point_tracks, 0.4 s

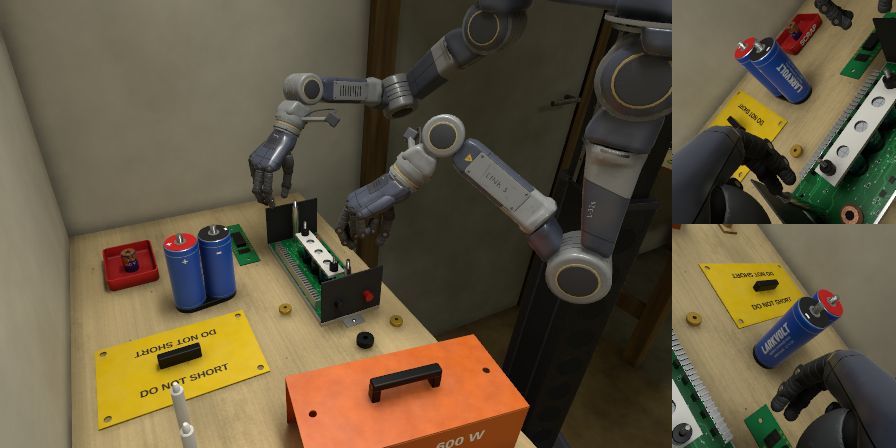R -129 -60 997, -2 86 52, -59 41 -70, 33, tips 15 23 125, 23 70 126, 7 70 126, -10 40 66, -21 39 59. L 54 29 846, -2 86 51, 100 -2 8, 37, tips 15 -20 124, 23 -73 125, 6 -73 125, -10 -40 66, -22 -40 59. Base. Camera 611, 3 -86 -51
0: (272.9, 143.5, 0.936)
1: (283.7, 191.3, 1.016)
2: (267.3, 200.0, 0.979)
3: (0.015, 0.023, 0.125)
4: (0.023, 0.070, 0.126)
5: (0.007, 0.070, 0.126)
6: (-0.010, 0.040, 0.066)
7: (-0.021, 0.039, 0.059)
10: (368.4, 179.8, 0.784)
11: (379.8, 238.3, 0.848)
12: (349.0, 239.0, 0.843)
13: (0.015, -0.020, 0.124)
14: (0.023, -0.073, 0.125)
15: (0.006, -0.073, 0.125)
16: (-0.010, -0.040, 0.066)
17: (-0.022, -0.040, 0.059)
base: (0.000, 0.000, 0.000)

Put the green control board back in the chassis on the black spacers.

0: (235.4, 151.5, 0.973)
1: (250.8, 198.7, 1.046)
2: (228.6, 203.8, 1.023)
4: (0.023, 0.071, 0.126)
5: (0.007, 0.071, 0.126)
7: (-0.021, 0.040, 0.059)
10: (415.4, 203.6, 0.765)
11: (419.2, 256.6, 0.842)
12: (396.2, 267.4, 0.812)
17: (-0.021, -0.039, 0.060)
